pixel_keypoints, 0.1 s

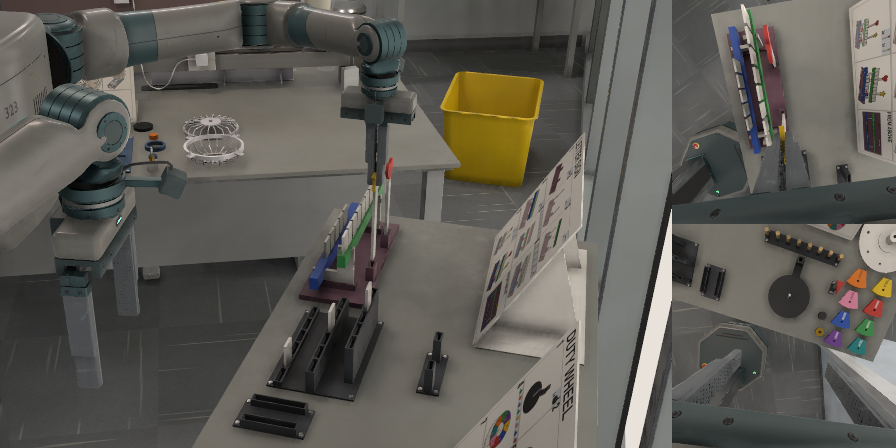R -255 129 1016, -2 89 46, -9 46 -88, 128. L 74 -86 1667, -1 89 46, 97 13 -22, 5. Base. Camera 921, 2 -89 -46

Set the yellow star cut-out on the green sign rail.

R264531499 L541340503543431503533430503 B500500500
